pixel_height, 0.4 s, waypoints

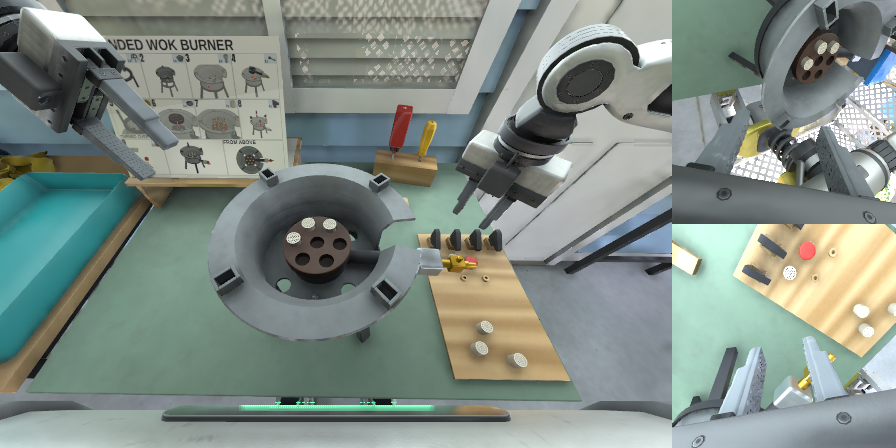R 231 287 246, -1 100 0, 71 1 -70, 36. L -225 163 234, 59 73 -33, 78 -63 0, 62. Base. Head 0 52. Camera 496, 0 79 62, 100 0 0

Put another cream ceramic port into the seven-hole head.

R460247065500531499500 L150153333 B500500500 E501499
